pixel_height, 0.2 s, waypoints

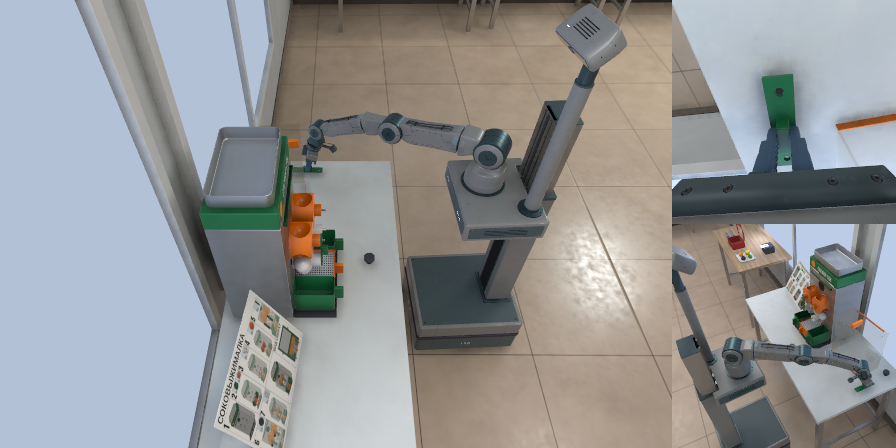R -145 1516 1659, -26 97 1, -3 0 -100, 13. Base. Camera 1547, -1 76 65, 100 1 0

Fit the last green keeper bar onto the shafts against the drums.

R307164044500500500487 B500500500
